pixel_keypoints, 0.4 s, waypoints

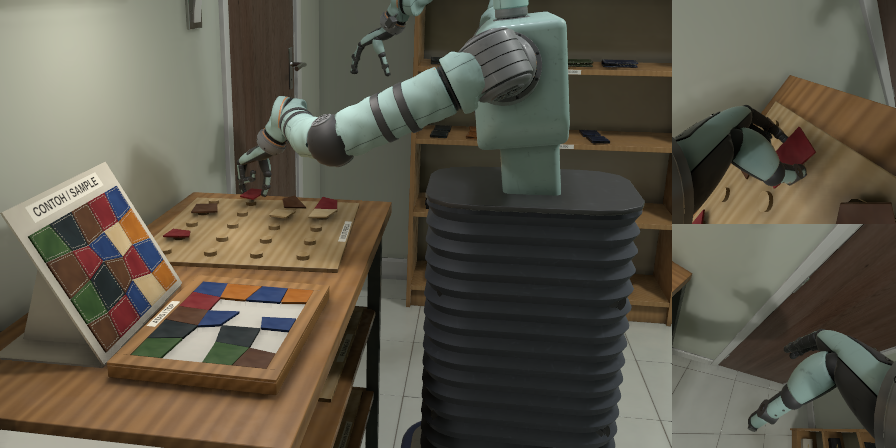R 86 -383 1905, 0 95 30, -81 -18 55, 81, tips 13 -10 103, 18 89 104, 3 90 105. L -184 -74 1700, 1 95 31, 94 10 -33, 22, tips 13 -15 104, 13 -63 106, 5 -37 56. Base. Camera 486, 0 -95 -30

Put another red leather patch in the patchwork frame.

R534197499550273500517269500 L400367436411451441399450438t500493499i501507499m500500499 B500500500
